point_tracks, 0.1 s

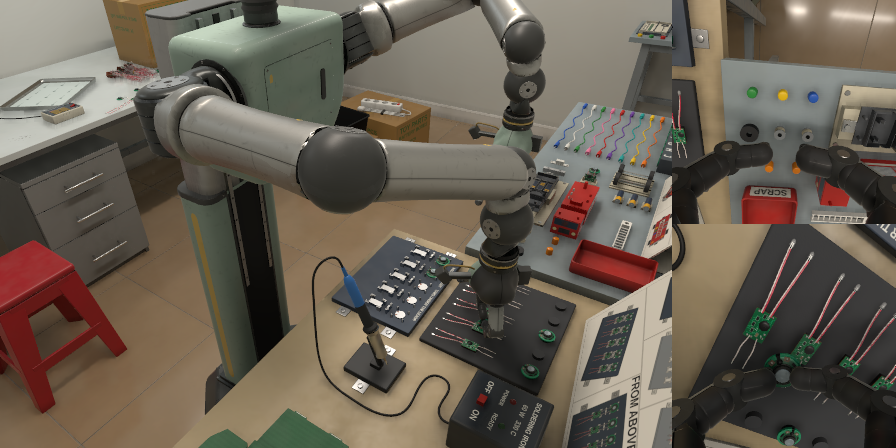R 267 178 890, 4 79 61, 0 -61 79, 9, tips 0 -15 129, 23 104 128, 0 12 131, -23 104 128. L 376 -82 1095, 4 82 57, 57 -49 66, 15, tips 0 17 129, 23 -103 129, 0 -16 130, -23 -102 129. Base. Camera 711, -4 -82 -57
0: (493.7, 273.3, 0.817)
1: (485.2, 328.1, 0.879)
2: (481.5, 315.9, 0.901)
3: (0.000, -0.015, 0.129)
4: (0.023, 0.104, 0.128)
5: (0.000, 0.012, 0.131)
6: (-0.023, 0.104, 0.128)
10: (513.9, 136.2, 1.026)
11: (507.8, 182.7, 1.106)
12: (502.2, 189.7, 1.083)
13: (0.000, 0.017, 0.129)
14: (0.023, -0.103, 0.129)
15: (0.000, -0.016, 0.130)
16: (-0.023, -0.102, 0.129)
base: (0.000, 0.000, 0.000)

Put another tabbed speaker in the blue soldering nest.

0: (473.0, 268.1, 0.829)
1: (465.0, 320.7, 0.894)
2: (464.6, 312.5, 0.910)
3: (0.000, -0.014, 0.128)
4: (0.023, 0.104, 0.127)
5: (0.000, 0.009, 0.129)
6: (-0.023, 0.104, 0.127)
10: (513.9, 136.3, 1.026)
11: (507.8, 182.6, 1.106)
12: (502.2, 189.7, 1.083)
13: (0.000, 0.018, 0.128)
16: (-0.023, -0.102, 0.130)
